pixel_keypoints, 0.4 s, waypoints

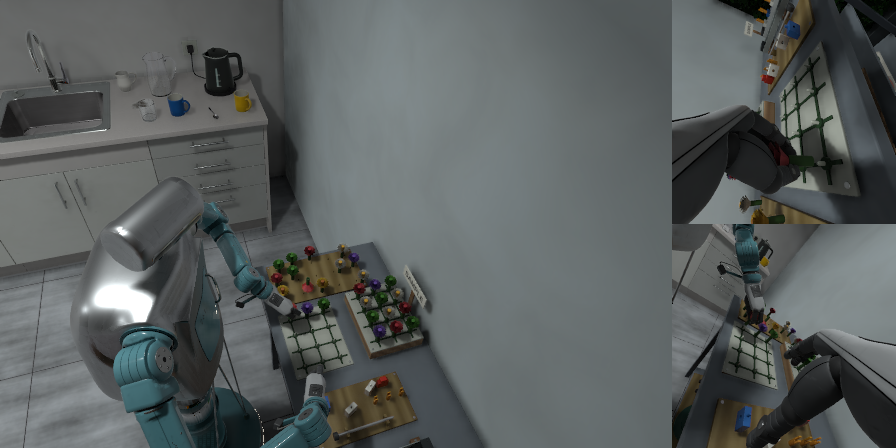R -63 473 1269, -4 51 86, 12 -85 51, 96, tips 15 -12 123, 21 106 124, 4 106 125. L -159 311 1611, 28 39 88, -80 -41 43, 7, tips 15 -35 123, 22 -57 124, 5 -58 124. Base. Camera 1424, 6 -71 -70

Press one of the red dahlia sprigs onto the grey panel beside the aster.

R476738500t500500500i500500500 L440622503452628502456632504t503483494i498513495m500504498 B500500500
